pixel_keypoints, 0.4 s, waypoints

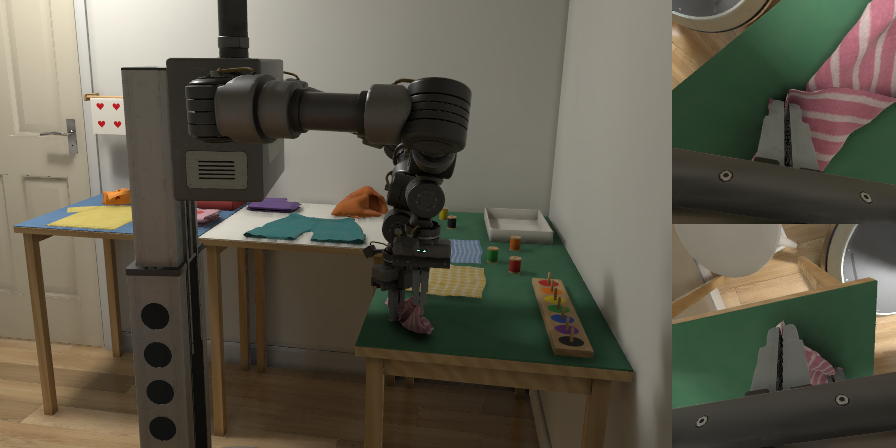R 168 149 1266, -1 97 25, -98 -6 17, 2. L 137 207 1442, -1 97 25, 85 -12 51, 3. Base. Camera 1332, 1 -97 -25

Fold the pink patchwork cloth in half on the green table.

R585521499587607500579606499 L561548500564621501553624500 B500500500
